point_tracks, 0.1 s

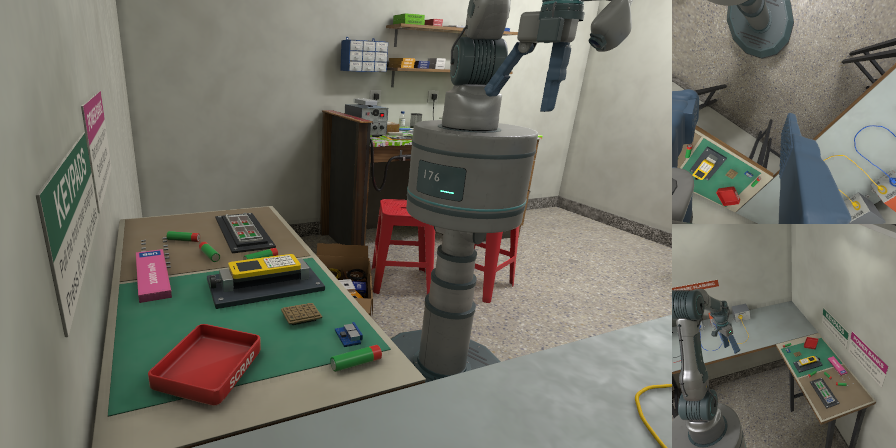R 365 -210 778, -3 94 34, 72 26 -64, 90. Base. Camera 351, 3 -94 -34
0: (556.9, 28.9, 0.737)
1: (512.3, 100.7, 0.813)
2: (576.5, 106.1, 0.743)
base: (0.000, 0.000, 0.000)

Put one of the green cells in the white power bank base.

0: (557.3, 29.0, 0.738)
1: (512.8, 100.7, 0.814)
2: (576.9, 106.0, 0.744)
base: (0.002, 0.000, 0.000)
